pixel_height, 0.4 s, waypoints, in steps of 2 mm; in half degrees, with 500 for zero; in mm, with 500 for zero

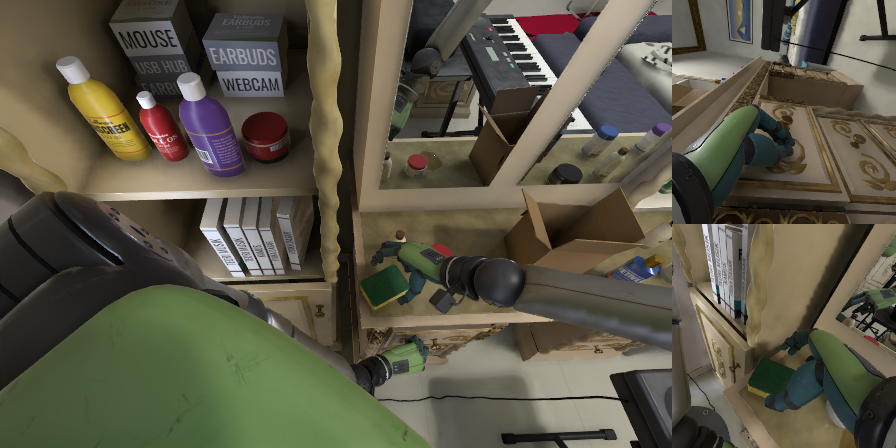R 112 603 251, -39 92 -6, -47 -14 87, 78, tips 15 0 124, 24 93 125, 6 93 125, -10 40 66, -22 40 59. L 209 890 179, 35 67 66, -93 32 17, 0, tips 15 -43 124, 24 -51 126, 7 -53 125, -10 -41 60, -21 -40 55. Camera 1438, 0 84 54, 100 0 0

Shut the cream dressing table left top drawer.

R389278417500500500501t500500500i500499500m500499500r500500499l500500500 L410337274501497500500t500497499i499503499m499504499r500500499l501500500
